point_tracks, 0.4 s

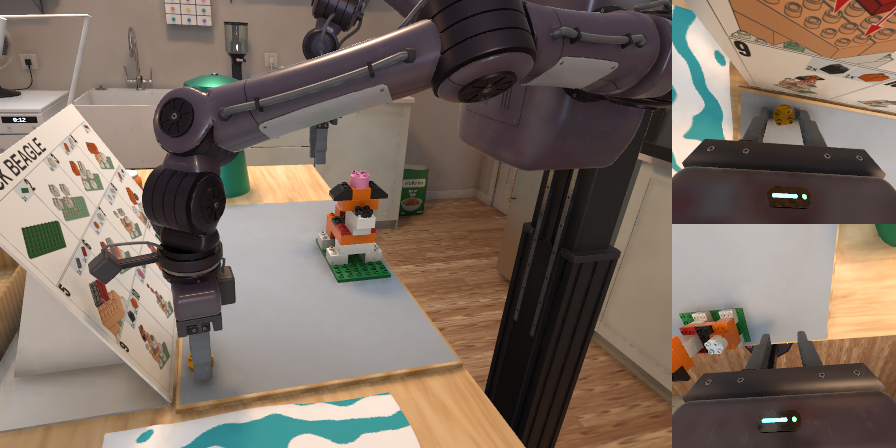R -38 -142 937, -5 91 41, -27 -41 87, 38. L -168 163 565, -5 91 41, -36 -40 84, 44. Base. Camera 410, 5 -91 -41
0: (318.4, 93.8, 0.888)
1: (320.0, 157.8, 0.911)
2: (313.2, 150.0, 0.962)
10: (191.3, 270.3, 0.517)
11: (196.6, 338.7, 0.593)
12: (202.3, 371.9, 0.538)
base: (0.000, 0.000, 0.000)

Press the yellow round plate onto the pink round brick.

0: (318.5, 93.7, 0.888)
1: (320.0, 157.8, 0.911)
2: (313.3, 150.0, 0.962)
10: (191.7, 270.9, 0.517)
11: (198.3, 348.6, 0.576)
12: (200.5, 361.2, 0.556)
